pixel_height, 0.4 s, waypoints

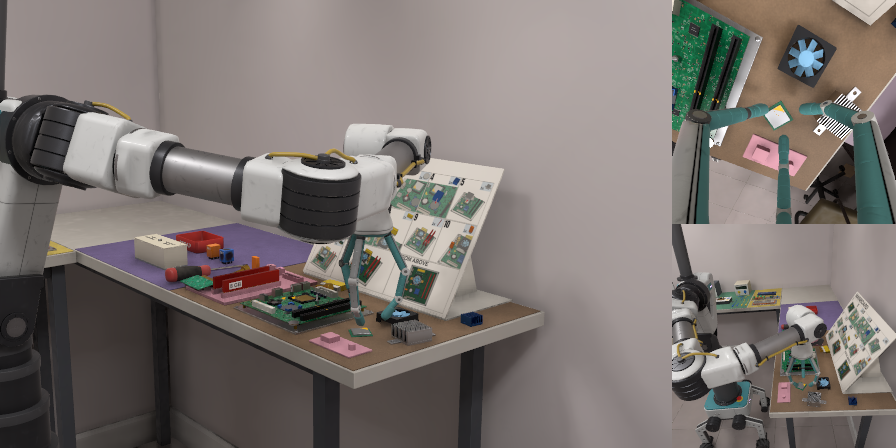R 56 475 1461, 0 100 0, 60 0 -80, 47, tips 0 -30 199, 26 15 200, -26 15 200. Base. Camera 510, 0 21 98, 100 0 0

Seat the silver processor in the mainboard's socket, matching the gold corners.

R365307044500563500501t500500500i500500500m500500500 B500500500
